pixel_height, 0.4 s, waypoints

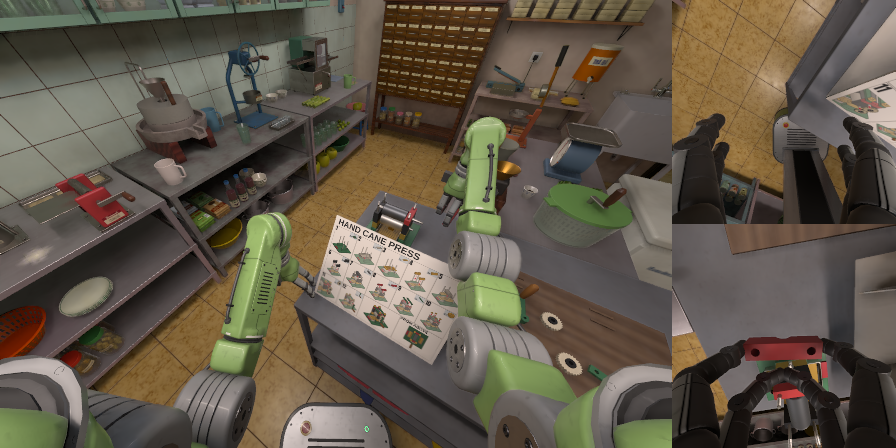R 356 497 524, 0 100 0, -67 0 -75, 74, tips 19 -45 146, 18 44 146, -18 4 146, -18 -5 146. L -144 613 322, 0 100 0, 100 0 -1, 126, tips 18 74 147, 18 -74 147, -18 -74 147, -18 74 147. Base. Camera 701, 0 72 69, 100 0 0

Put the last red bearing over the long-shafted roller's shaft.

R425202205501481500485t500538490i500446480m500457464r500542465 L286287088500500500500 B500500500
